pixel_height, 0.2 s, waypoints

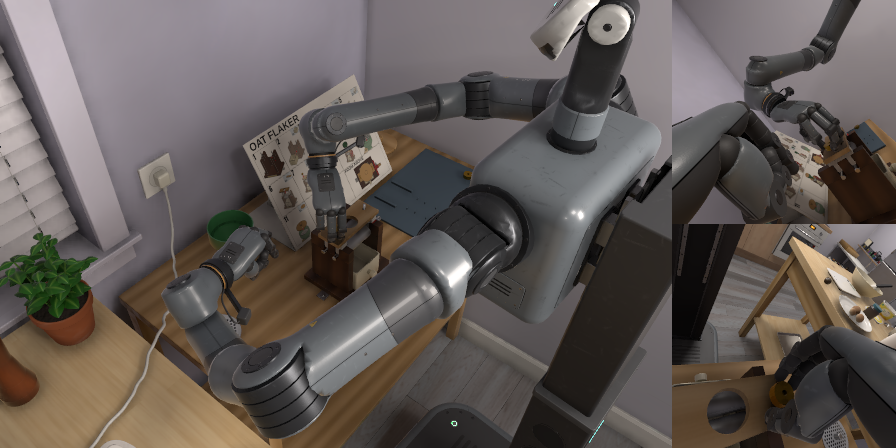R -4 898 918, 0 100 1, 14 1 -99, 30, tips 16 23 123, 26 70 124, 6 70 124, -13 41 66. L -129 845 791, 33 74 58, -36 67 -65, 0, tips 23 -44 80, 24 -48 124, 6 -44 75, -13 -40 67. Base. Camera 1090, 0 69 72, 100 0 0

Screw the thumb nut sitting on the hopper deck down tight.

R333227192500444499493t500504500i500497500m500496500r500500500 L270253245t500499500i500501500m500501500r500501499 B500500500
